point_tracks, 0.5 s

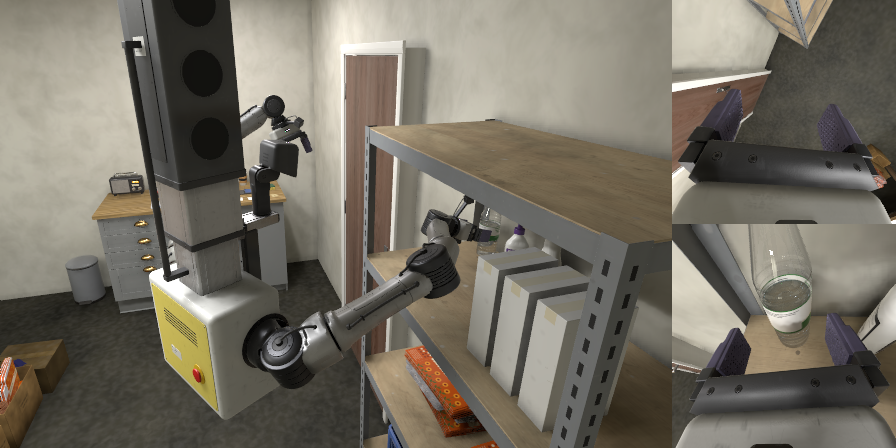R 447 21 1379, 84 11 53, 47 33 -82, 94. L -138 -235 1462, 41 88 24, -79 47 -38, 94. Base. Camera 631, -1 -93 -37
0: (447.2, 225.4, 1.315)
1: (460.7, 223.6, 1.426)
2: (486.8, 235.5, 1.332)
10: (279.2, 121.3, 1.433)
11: (280.5, 161.2, 1.440)
12: (308.2, 147.5, 1.483)
base: (0.000, 0.000, 0.000)

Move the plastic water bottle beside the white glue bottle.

0: (411.3, 224.1, 1.306)
1: (429.0, 223.0, 1.413)
2: (451.9, 235.2, 1.318)
